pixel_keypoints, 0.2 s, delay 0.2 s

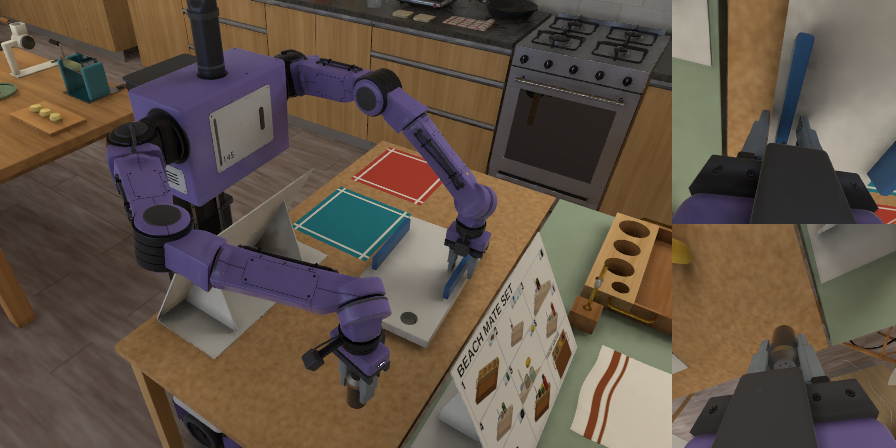R 38 283 899, 0 79 62, 67 46 -58, 37. L 314 112 1288, 0 79 62, -85 -33 41, 40. Base. Camera 1724, 0 -79 -61

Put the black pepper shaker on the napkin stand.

R522673500511725497530752503 L633497486613547487637560487 B500500500
